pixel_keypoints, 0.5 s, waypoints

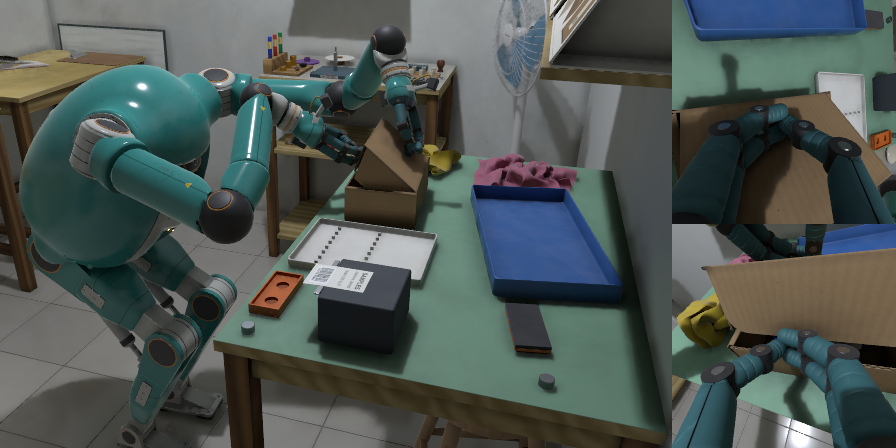R 44 -151 1349, 86 41 31, 3 57 -82, 0, tips 0 -6 143, 12 2 145, -12 5 146. L 156 -157 1306, 20 97 -16, -38 -7 -92, 0, tips 0 4 144, 12 -4 146, -12 -4 146. Base. Camera 548, 1 -90 -43

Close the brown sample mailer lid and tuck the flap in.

R477341492521386500522396496t500500500i500504501m500500500 L559306498572387502575389502t500498500i500500500m500502499 B500500500
